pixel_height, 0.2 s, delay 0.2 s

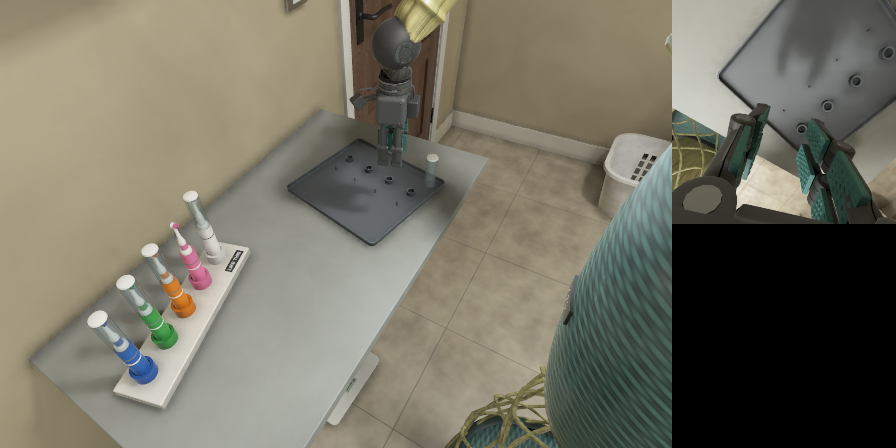R 81 557 740, -1 100 0, 28 0 96, 41. Base. Camera 724, -5 72 69, 100 7 0

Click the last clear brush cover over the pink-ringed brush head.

R424143142501500499500 B500500500
